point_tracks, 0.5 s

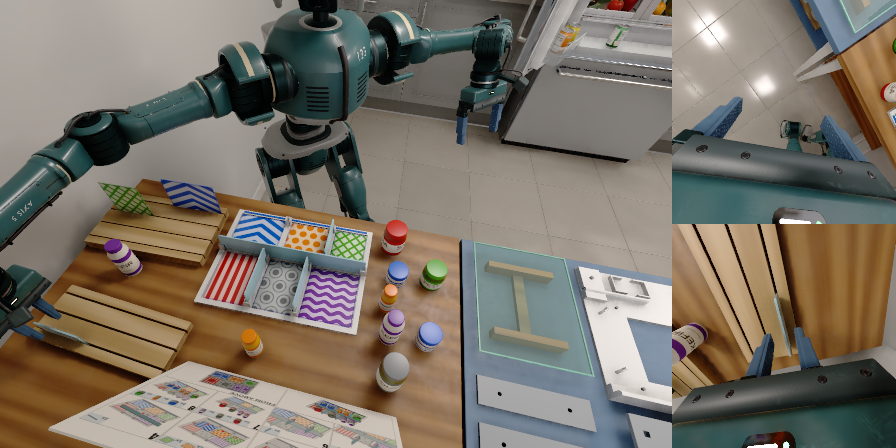R -546 187 621, -3 62 78, -28 75 -60, 30. L 374 -241 877, 12 80 59, -86 38 -34, 110. Base. Camera 710, 3 -62 -78
0: (-6.8, 293.8, 0.527)
1: (53.5, 310.8, 0.636)
2: (31.7, 335.6, 0.606)
10: (483.2, 84.3, 0.806)
11: (458.5, 139.0, 0.855)
12: (493.7, 124.8, 0.899)
base: (0.000, 0.000, 0.000)

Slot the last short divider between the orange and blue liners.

0: (13.0, 303.9, 0.561)
1: (63.6, 322.7, 0.664)
2: (50.3, 338.5, 0.644)
10: (483.2, 84.4, 0.806)
11: (458.6, 139.2, 0.855)
12: (493.8, 124.9, 0.899)
